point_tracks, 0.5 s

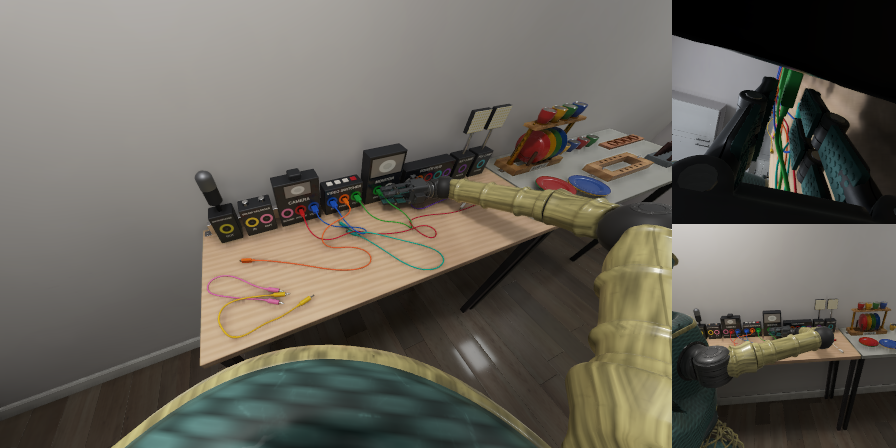R 183 -104 820, -98 15 -13, 1 69 72, 23. Base. Head 5 46. Camera 1415, 0 -70 -72
0: (415.6, 190.3, 0.836)
1: (385.9, 189.8, 0.804)
2: (384.2, 199.1, 0.835)
base: (0.000, 0.000, 0.000)
head: (0.079, 0.798)

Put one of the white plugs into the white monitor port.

0: (416.7, 190.0, 0.836)
1: (387.1, 189.4, 0.804)
2: (385.2, 199.1, 0.836)
